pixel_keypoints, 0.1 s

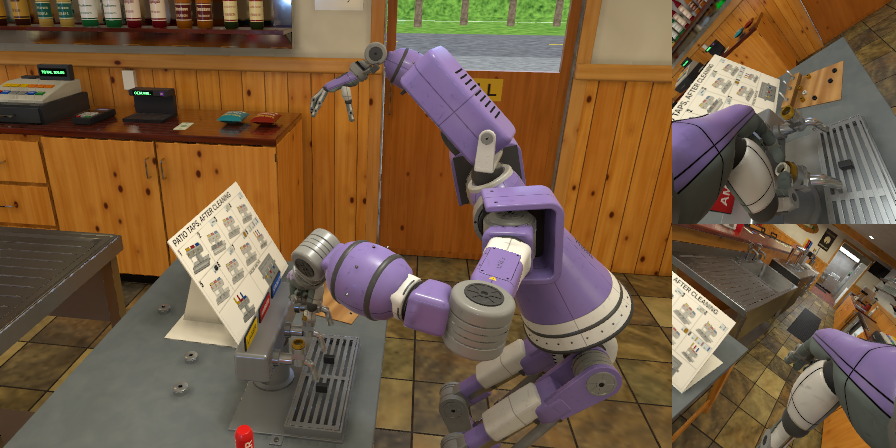R -10 -332 1690, -13 93 34, -99 -12 -4, 96, tips 15 -12 123, 21 106 124, 4 106 125, -13 107 122. L -58 187 1124, -10 91 40, 21 41 -89, 6, tips 17 -31 106, 18 -60 108, 7 -44 69, -10 -41 61. Base. Camera 789, 0 -92 -40

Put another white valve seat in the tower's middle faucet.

Rt500500500i500500500m500500500r500500500 L475551496472635494470623499t500503500i500497500m500500500r500500500 B500500500
